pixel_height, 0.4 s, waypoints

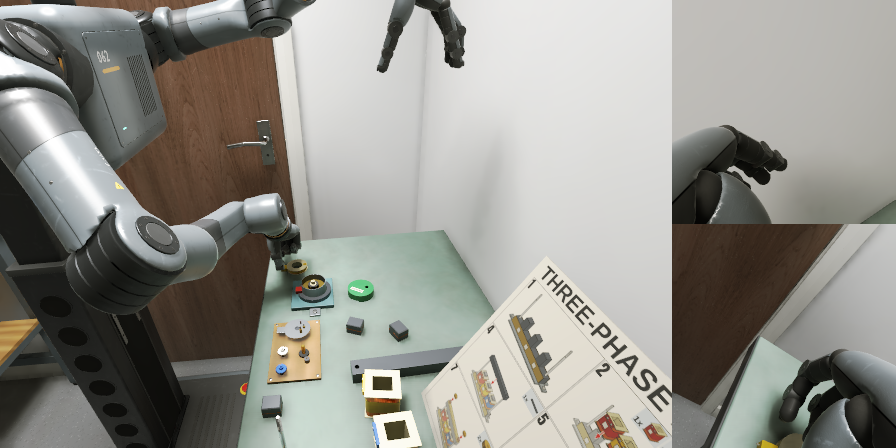R -160 524 754, 1 100 0, 13 0 99, 15, tips 17 24 108, 26 68 109, 6 44 74, -13 40 67. L 130 65 631, 0 100 0, -100 0 -8, 96, tips 17 13 122, 29 -106 123, 6 -107 125, -18 -107 121. Camera 550, -3 49 87, 100 6 0

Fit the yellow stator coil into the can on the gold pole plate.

R284267004500502501496t500503499i500499499m500500499r500500499 L419060485
